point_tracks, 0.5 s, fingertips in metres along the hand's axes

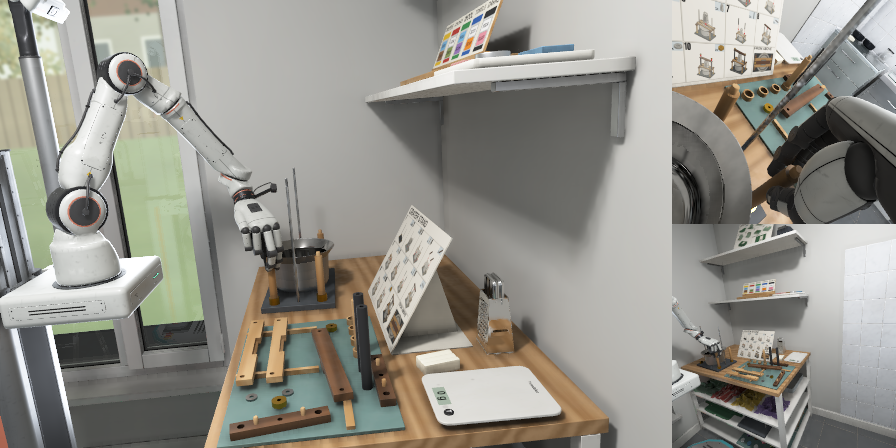R -190 113 1463, 11 98 17, 50 9 -86, 10, tips 21 52 176, 33 82 178, 8 83 178, -15 61 79, -31 60 72. Base. Camera 554, -8 -97 -21
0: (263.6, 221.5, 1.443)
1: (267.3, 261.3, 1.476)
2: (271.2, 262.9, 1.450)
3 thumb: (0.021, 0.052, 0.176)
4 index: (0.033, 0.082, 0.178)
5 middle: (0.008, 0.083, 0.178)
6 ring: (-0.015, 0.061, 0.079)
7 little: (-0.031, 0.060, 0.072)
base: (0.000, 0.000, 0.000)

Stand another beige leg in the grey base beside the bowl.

0: (263.7, 224.7, 1.447)
1: (268.3, 264.6, 1.475)
2: (270.9, 265.7, 1.458)
3 thumb: (0.025, 0.084, 0.163)
4 index: (0.029, 0.061, 0.169)
5 middle: (0.008, 0.069, 0.171)
6 ring: (-0.014, 0.061, 0.079)
7 little: (-0.031, 0.060, 0.073)
